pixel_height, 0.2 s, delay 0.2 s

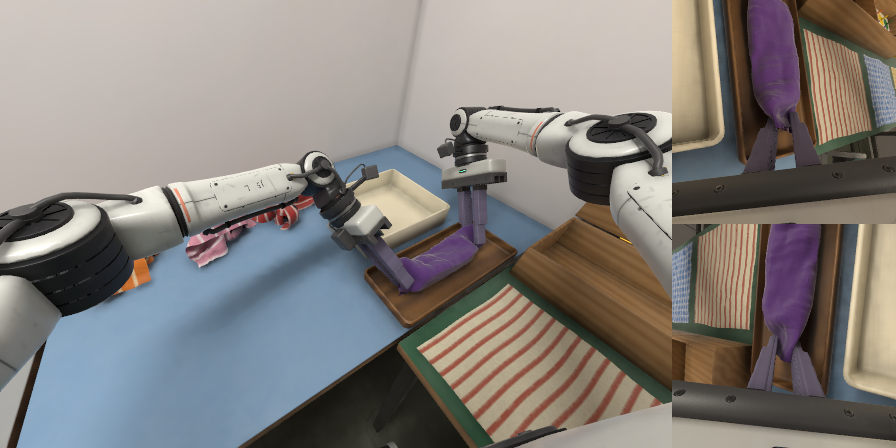R 313 393 390, 7 78 -62, -36 60 71, 20. L 125 392 278, 64 71 -30, 40 -64 -66, 19. Base. Head -15 42. Camera 426, 0 67 74, 100 0 0

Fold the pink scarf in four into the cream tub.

R476232040500500500500 L392277043 B500500500 E500500
